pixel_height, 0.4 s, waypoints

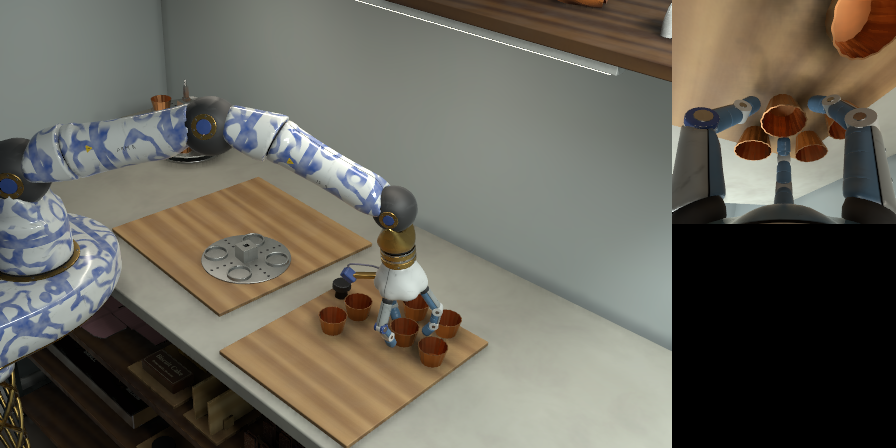R 155 878 1150, 15 99 5, 64 -14 75, 61, tips 0 -39 146, 34 20 147, -33 19 146. Base. Camera 917, 2 50 86, 100 -4 0

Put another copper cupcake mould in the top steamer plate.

R404327038500499500468t500512501i489494500m510494501 B500500500
